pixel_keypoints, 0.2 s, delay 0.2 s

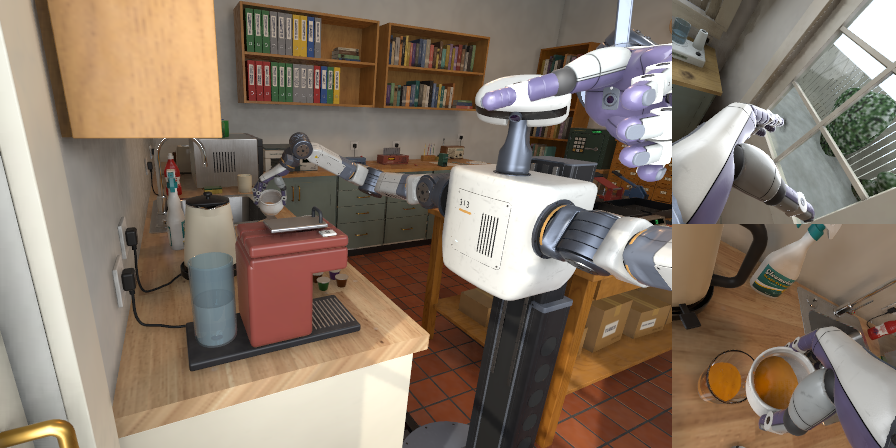R -227 -80 1262, -2 92 38, -99 -6 8, 81, tips 15 2 124, 21 99 126, 4 96 126, -12 94 122, -27 94 108. L 155 -86 255, -93 30 -20, -30 -34 89, 96, tips 15 12 123, 21 -106 124, 4 -106 125, -13 -107 122, -28 -104 102. Base. Camera 478, 3 -95 -31

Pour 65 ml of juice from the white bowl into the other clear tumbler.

R433412501447465499423462498t502544493i499488502m500486500r500500500l500501499 L841265499 B500500500
